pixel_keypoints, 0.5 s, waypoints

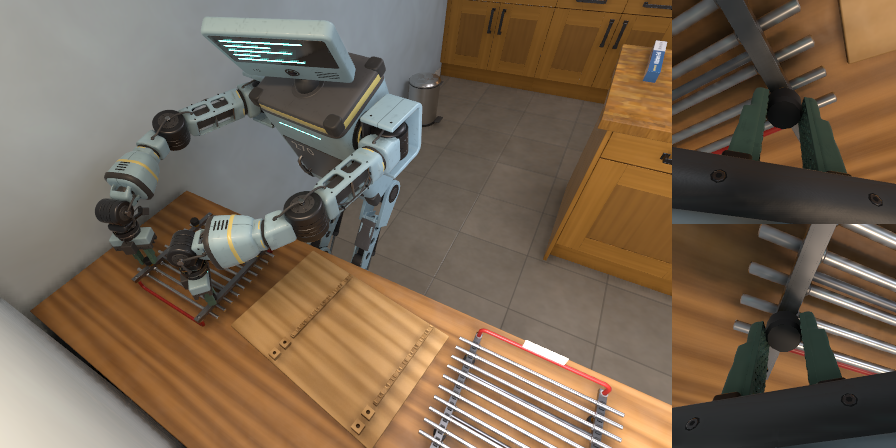R -590 112 1180, 8 70 71, 100 -7 -4, 26. L -353 206 1064, 8 70 71, 32 66 -68, 26. Base. Camera 1754, -8 -70 -71

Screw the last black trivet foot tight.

R294513500302559489321544510 L361568500382614502368599498 B500500500
